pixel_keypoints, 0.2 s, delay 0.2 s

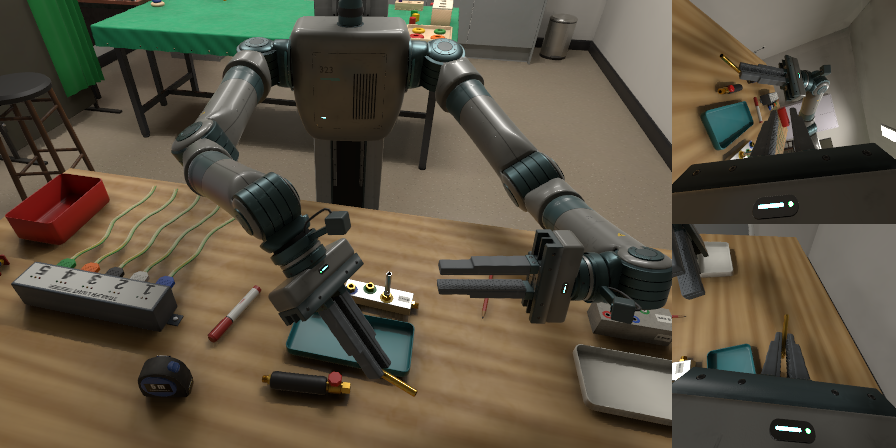R 54 190 582, 55 83 10, -58 47 -66, 9. L 158 76 610, -100 1 9, -5 -87 -49, 23. Camera 1435, 0 -78 -63

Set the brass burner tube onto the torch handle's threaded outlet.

R469498528528581546523596547 L679589493593562501590598502
